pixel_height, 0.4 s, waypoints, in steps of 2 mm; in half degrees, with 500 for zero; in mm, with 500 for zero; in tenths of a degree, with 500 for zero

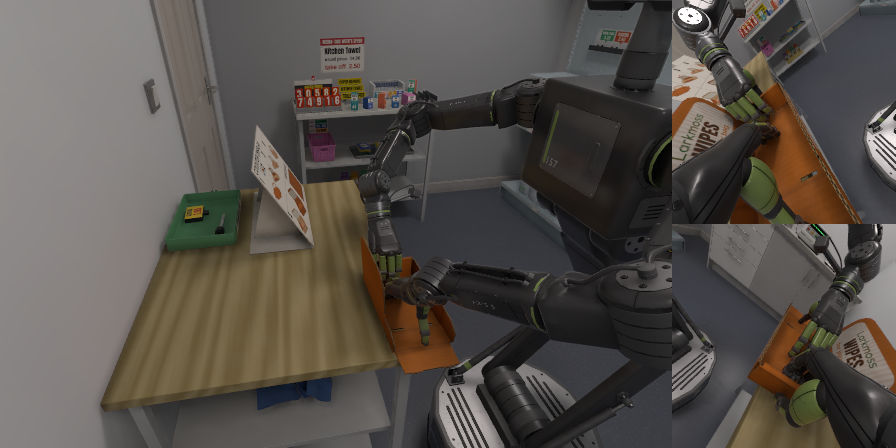R 125 596 745, 2 100 -1, 17 -1 -99, 16, tips 16 40 121, 21 70 125, 4 71 124, -13 71 121, -28 70 109. L 153 605 592, -1 100 1, 24 1 -97, 96, tips 16 23 117, 21 -115 118, 4 -120 116, -13 -117 115, -28 -114 95. Base. Camera 1433, -1 52 85, 100 2 0

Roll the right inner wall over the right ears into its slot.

R388269418500500500484t504531485i499475493m501485497r501493499l500495499 L411321408500501499500t499496502i500501501m500501502r500500500l500500500
